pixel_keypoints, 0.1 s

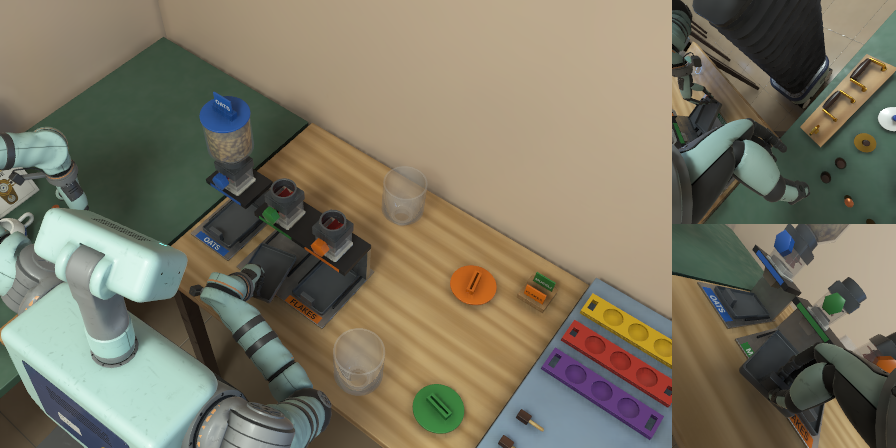R -188 148 1630, 4 52 85, 42 -78 46, 7, tips 13 30 104, 18 49 105, 4 49 105. L -587 -36 1598, -39 20 90, -66 -74 -13, 31, tips 13 -9 104, 12 -69 105, 5 -37 62. Base. Camera 1478, -1 -60 -80

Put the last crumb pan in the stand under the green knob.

R390560509397601510402592507t500514495i499489496m500493497 L240455500227459500246489500t500500500i500500500m500500499 B500500500
